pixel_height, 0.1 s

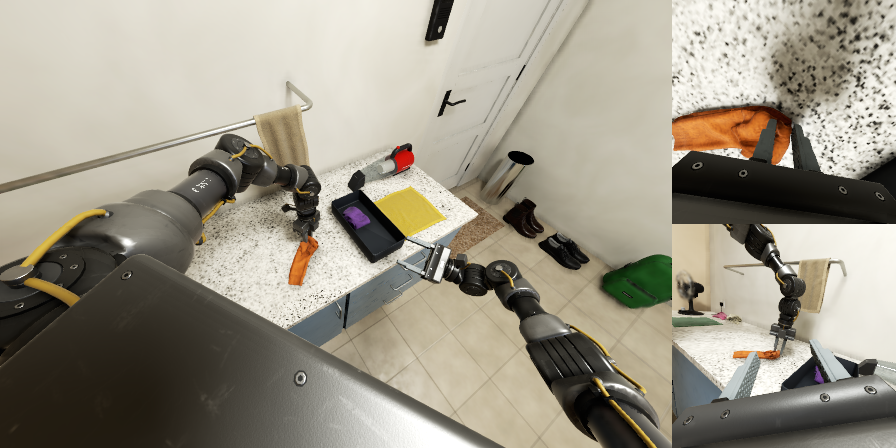R 216 601 364, -90 -9 42, 42 -38 82, 70. L -116 754 521, -6 100 -7, 54 9 84, 22. Base. Head 25 52. Camera 1040, 0 79 62, 100 0 0

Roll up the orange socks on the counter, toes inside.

L306234303502500498522 B500500500 E499500
